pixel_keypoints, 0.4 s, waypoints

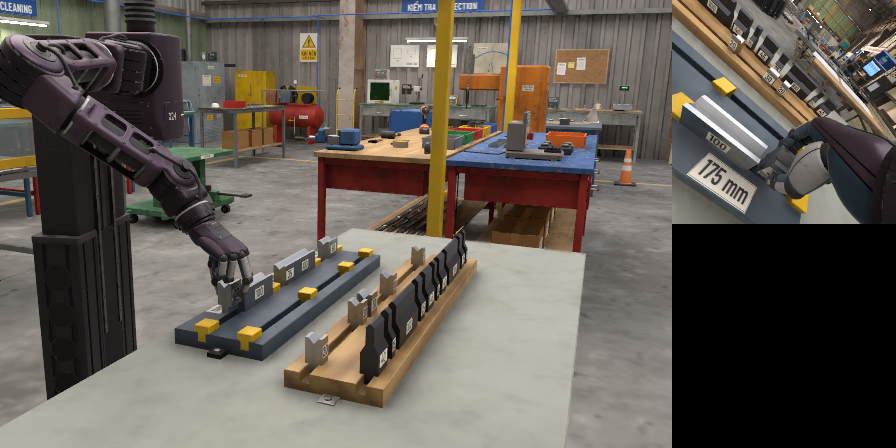R -172 108 1028, -2 98 21, 91 10 -39, 21, tips 13 21 104, 21 54 105, 6 55 105, -8 35 47, -18 35 43. Base. Camera 404, 2 -98 -22

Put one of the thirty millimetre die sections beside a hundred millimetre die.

R393491501387596499401599505t502522492i498487496m499489495r500499501l500500500 B500500500
